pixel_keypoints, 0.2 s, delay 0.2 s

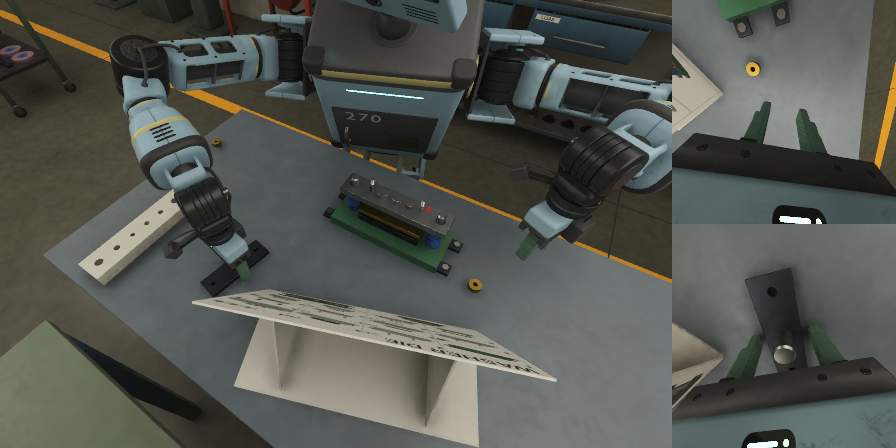R -222 90 739, 2 61 79, -73 -53 43, 65. L 359 43 615, 2 61 79, 87 -40 29, 37. Base. Camera 650, -2 -61 -79

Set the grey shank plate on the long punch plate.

R382513502402566518395554485 L729469500 B500500500
